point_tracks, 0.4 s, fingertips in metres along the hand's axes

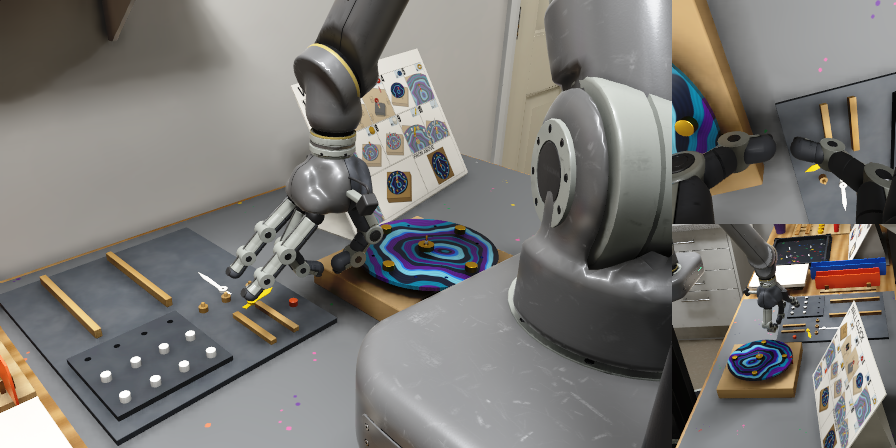R -13 66 875, -5 91 42, -89 15 -42, 13, tips 0 -20 158, 30 123 158, 0 16 160, -30 124 157. Base. Camera 529, -1 -90 -44
0: (329.5, 190.7, 0.825)
1: (336.3, 267.6, 0.882)
2: (315.3, 271.9, 0.868)
3 thumb: (0.000, -0.020, 0.158)
4 index: (0.030, 0.123, 0.158)
5 middle: (0.000, 0.016, 0.160)
6 ring: (-0.030, 0.124, 0.157)
base: (0.000, 0.000, 0.000)

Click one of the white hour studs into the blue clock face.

0: (254.0, 225.7, 0.774)
1: (267.0, 305.3, 0.830)
2: (242.8, 309.0, 0.819)
4 index: (0.030, 0.125, 0.157)
5 middle: (0.000, 0.017, 0.160)
